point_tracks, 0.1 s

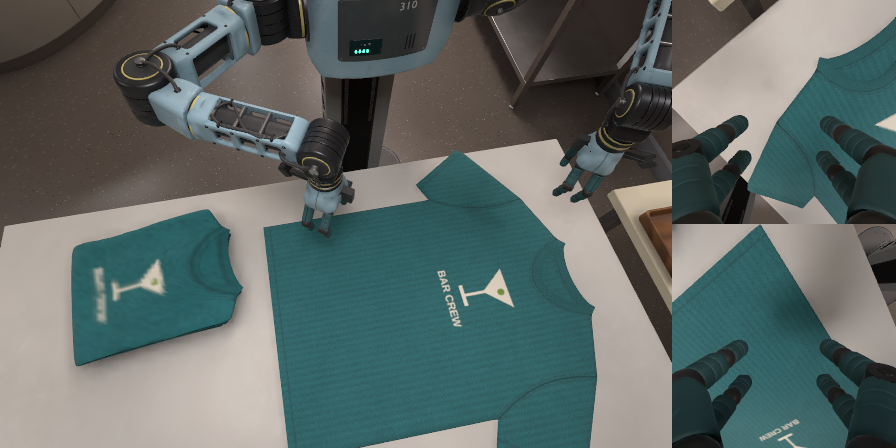R -17 -24 776, 1 41 91, 41 -83 37, 63, tips 19 -39 131, 19 40 131, -19 40 131, -19 -40 131. L 497 -95 809, 1 41 91, -41 83 -37, 63, tips 19 40 131, 19 -39 131, -19 -40 131, -19 39 131. Base. Camera 852, -1 -41 -91
0: (324.6, 181.4, 0.666)
1: (318.1, 228.5, 0.760)
2: (335.1, 195.0, 0.791)
3: (0.019, -0.039, 0.131)
4: (0.019, 0.040, 0.131)
5: (-0.019, 0.040, 0.131)
6: (-0.019, -0.040, 0.131)
10: (605.6, 144.2, 0.700)
11: (565.9, 193.8, 0.794)
12: (573.0, 162.9, 0.825)
13: (0.019, 0.040, 0.131)
14: (0.019, -0.039, 0.131)
15: (-0.019, -0.040, 0.131)
16: (-0.019, 0.039, 0.131)
base: (0.000, 0.000, 0.000)

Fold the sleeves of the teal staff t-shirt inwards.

0: (305.2, 200.3, 0.685)
1: (304.2, 245.6, 0.778)
2: (314.4, 210.0, 0.811)
3: (0.019, -0.040, 0.131)
10: (590.5, 160.0, 0.721)
11: (557.6, 207.9, 0.813)
12: (557.3, 175.2, 0.847)
14: (0.019, -0.040, 0.131)
16: (-0.019, 0.040, 0.131)
